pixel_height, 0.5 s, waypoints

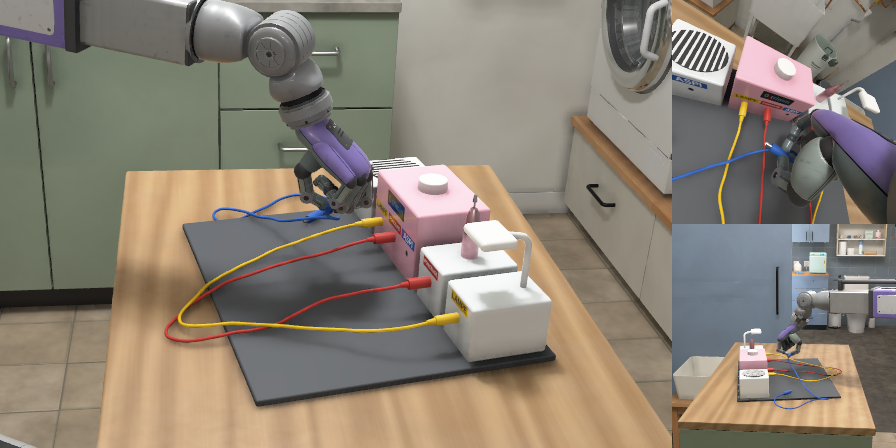R 11 578 1196, -23 97 4, 95 24 -19, 0, tips 18 37 104, 21 57 103, 7 32 70, -8 28 64, -17 31 56. Base. Camera 675, 2 44 90, 100 -4 0

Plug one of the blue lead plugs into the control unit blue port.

R329235077506570497500t504512491i500490494m500500500r500500498l501500501 B500500500
